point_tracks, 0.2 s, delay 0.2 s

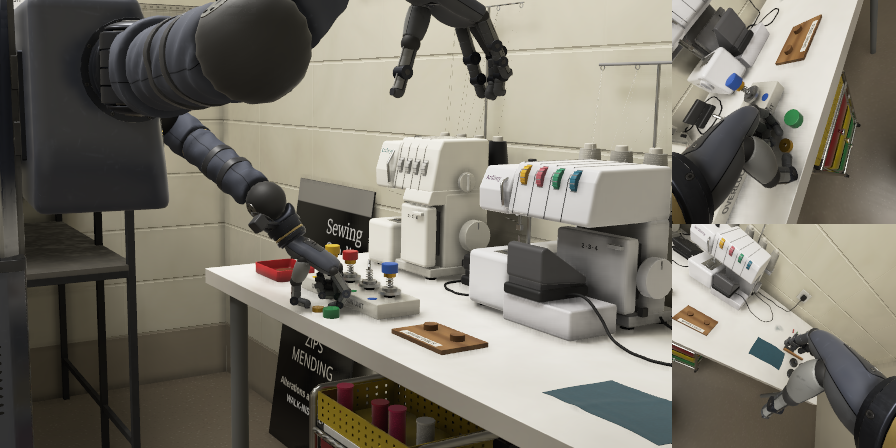R 124 -158 1026, -1 99 15, 91 -6 42, 96, tips 15 -12 123, 21 106 124, 4 106 125, -13 107 122, -28 104 102. L -30 157 1599, 0 99 15, -97 -4 23, 18, tips 17 -24 106, 17 -70 108, 7 -44 74, -10 -40 66, -21 -39 59. Base. Camera 1134, 1 -99 -15
0: (444.4, -19.8, 1.008)
1: (397.9, 86.3, 1.001)
2: (483.7, 87.1, 1.050)
3: (0.015, -0.012, 0.123)
4: (0.021, 0.106, 0.124)
5: (0.004, 0.106, 0.125)
6: (-0.013, 0.107, 0.122)
7: (-0.028, 0.104, 0.102)
10: (318.6, 244.7, 1.581)
11: (308.3, 309.5, 1.603)
12: (328.7, 310.7, 1.595)
13: (0.017, -0.024, 0.106)
14: (0.017, -0.070, 0.108)
15: (0.007, -0.044, 0.074)
16: (-0.010, -0.040, 0.066)
17: (-0.021, -0.039, 0.059)
base: (0.000, 0.000, 0.000)

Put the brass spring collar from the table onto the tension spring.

0: (444.3, -19.9, 1.008)
1: (397.8, 86.3, 1.001)
2: (483.6, 87.1, 1.050)
10: (318.6, 247.0, 1.582)
11: (309.5, 311.9, 1.603)
12: (327.7, 313.0, 1.595)
13: (0.017, -0.028, 0.106)
14: (0.017, -0.066, 0.108)
16: (-0.010, -0.041, 0.065)
